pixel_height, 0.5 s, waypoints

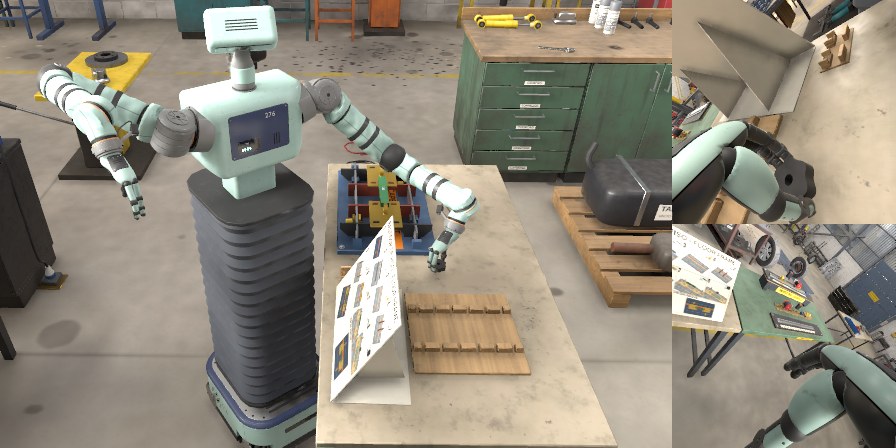R -452 716 1120, 0 100 0, 58 0 -82, 81, tips 13 -10 103, 18 89 104, 3 90 105. L 311 1118 1410, 0 100 0, 63 0 77, 40, tips 13 -8 105, 18 -60 105, 4 -61 106. Base. Camera 1151, 0 57 82, 100 0 0

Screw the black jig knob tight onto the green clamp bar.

R131202435t500500500i500500500m500500500 L439241113500500500485t501482498i500511498m500507498 B500500500
